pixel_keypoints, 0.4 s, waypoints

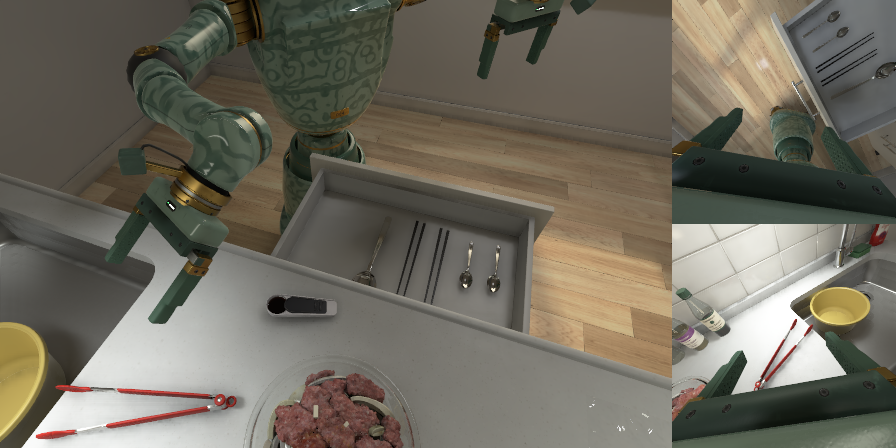R -244 71 456, -58 81 4, -71 -53 47, 110. L 334 -310 715, 3 63 78, -91 34 -24, 110. Camera 735, -3 -63 -77

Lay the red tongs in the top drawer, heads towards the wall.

R383543674360688683316601662 L673252625629345613677320608
